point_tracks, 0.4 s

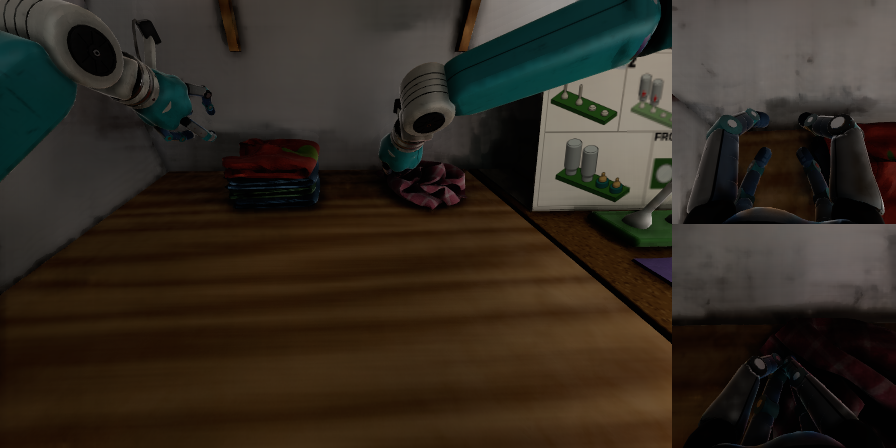R 126 -124 523, 0 23 97, 71 68 -16, 0, tips 0 -6 125, 4 0 127, 0 8 128, -5 0 127. L -266 -197 432, 2 -8 100, 71 -70 -7, 47, tips 0 30 123, 30 0 123, 0 -30 123, -30 0 123. Base. Head -11 37. Camera 996, 0 -80 -60
0: (404.5, 139.8, 0.406)
1: (385.6, 167.2, 0.524)
2: (392.2, 172.9, 0.521)
3: (0.000, -0.006, 0.125)
4: (0.004, 0.000, 0.127)
5: (0.000, 0.008, 0.128)
6: (-0.005, 0.000, 0.127)
10: (142.6, 88.9, 0.312)
11: (208.9, 108.2, 0.430)
12: (185.7, 133.5, 0.434)
13: (0.000, 0.030, 0.123)
14: (0.030, 0.000, 0.123)
15: (0.000, -0.030, 0.123)
16: (-0.030, 0.000, 0.123)
base: (0.000, 0.000, 0.000)
head: (-0.200, 0.649)

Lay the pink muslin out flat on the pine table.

0: (403.5, 140.4, 0.407)
1: (384.9, 167.8, 0.525)
2: (391.3, 173.3, 0.522)
3: (0.000, 0.013, 0.114)
4: (-0.024, 0.000, 0.110)
5: (0.000, -0.021, 0.109)
6: (0.024, 0.000, 0.110)
10: (143.4, 89.4, 0.314)
11: (209.3, 108.5, 0.431)
12: (186.1, 133.8, 0.436)
15: (0.000, -0.031, 0.123)
